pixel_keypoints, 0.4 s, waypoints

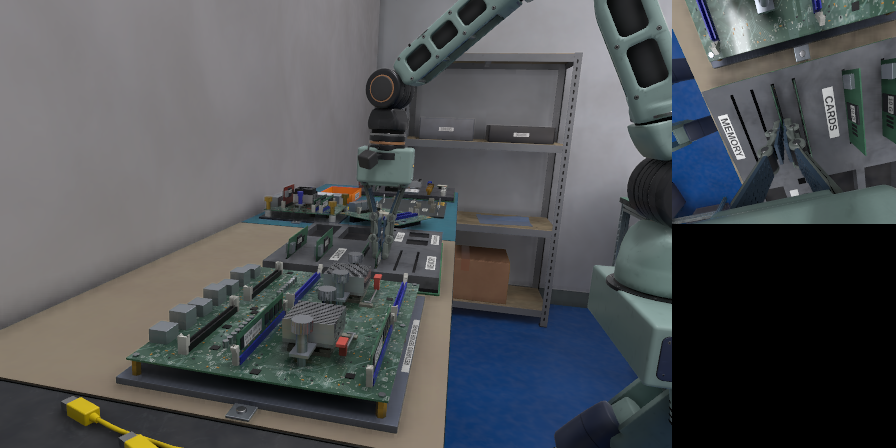R 83 43 913, -4 98 21, -98 -8 20, 2. Base. Camera 252, 3 -98 -21

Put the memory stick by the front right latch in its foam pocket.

R548436500553534498535532502 B500500500
